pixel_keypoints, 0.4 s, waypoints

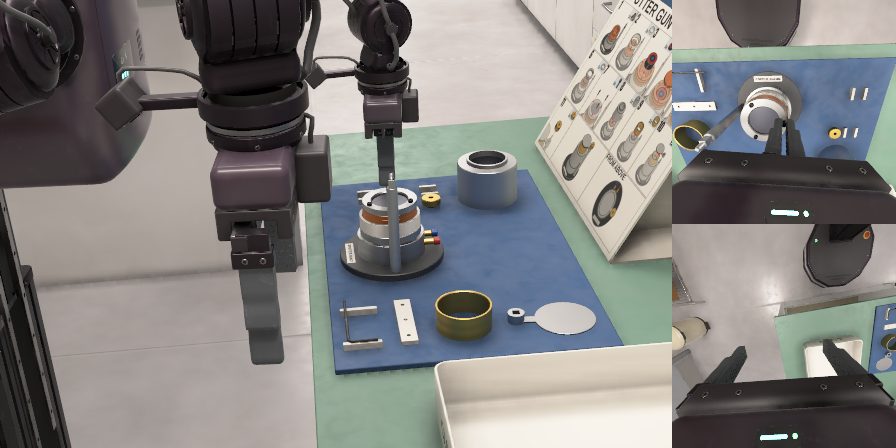R -42 51 713, 7 89 44, 4 -45 89, 110. L 68 -66 1375, 7 89 44, 6 -45 89, 5. Base. Camera 672, -7 -89 -44

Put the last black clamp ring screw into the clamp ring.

R421367500429685500446541500 L545303502550426500549434503 B500500500
